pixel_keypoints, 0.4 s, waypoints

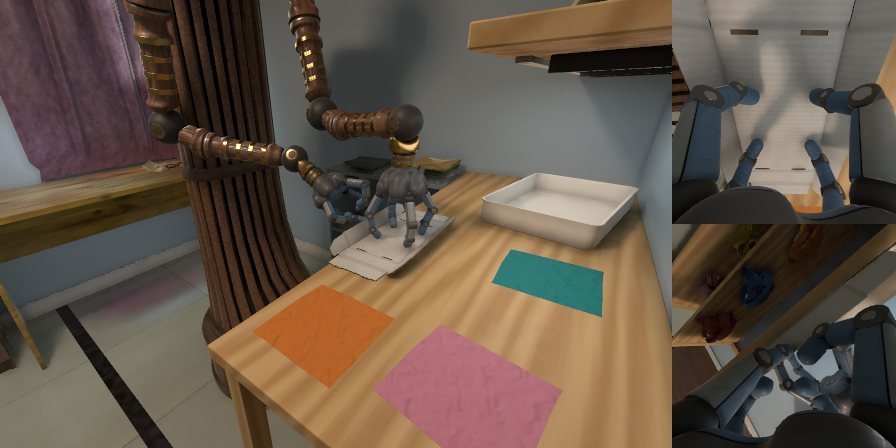R 80 -10 894, 73 67 -16, 47 -65 -60, 9, tips 0 6 175, 34 0 132, 0 35 132, -34 0 132. L 174 19 841, 3 92 40, 99 -8 9, 100, tips 0 60 179, 59 1 179, 2 -60 179, -61 1 179. Base. Camera 1178, -4 -92 -40

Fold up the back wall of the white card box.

R500452491528496488531489494t500504498i500500500m500500500r500500500 L564451507584510507539516507t500499500i502498501m498499500r500499501 B500500500
